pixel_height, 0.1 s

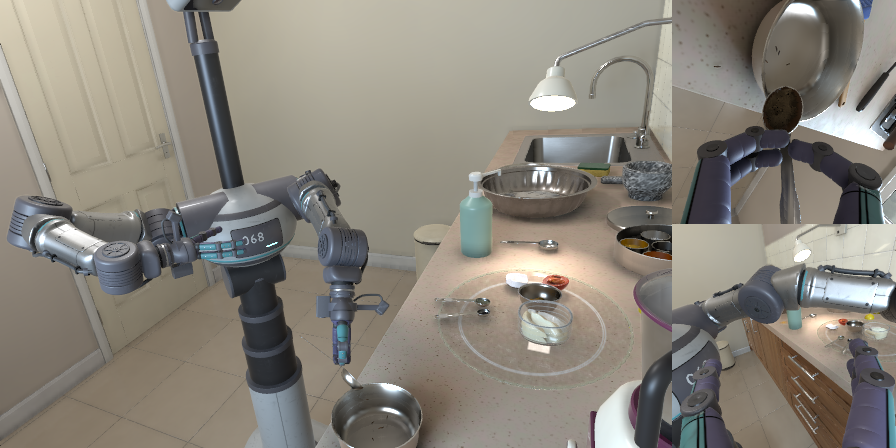R -217 277 703, 81 7 58, 58 4 -81, 83, tips 0 -50 96, 8 49 97, -8 49 97. L -42 423 530, -10 82 -56, 8 -56 -83, 1, tips 0 8 85, 8 -3 84, -8 -6 85. Camera 509, -4 36 93, 99 12 0

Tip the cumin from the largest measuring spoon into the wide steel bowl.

R227237232 L341365086500500500499t500497498i500500500m500503499
